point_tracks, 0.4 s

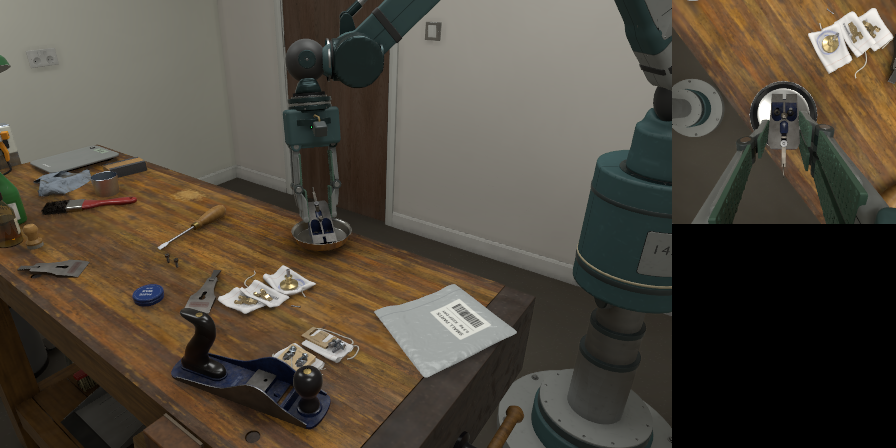R -39 -36 1086, 7 97 24, -97 12 -20, 49. Camera 526, -2 -90 -45
0: (312.6, 150.8, 1.057)
1: (332.6, 204.6, 1.093)
2: (301.4, 208.2, 1.079)

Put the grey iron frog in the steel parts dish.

0: (312.4, 152.2, 1.058)
1: (336.5, 205.3, 1.096)
2: (297.5, 210.0, 1.079)
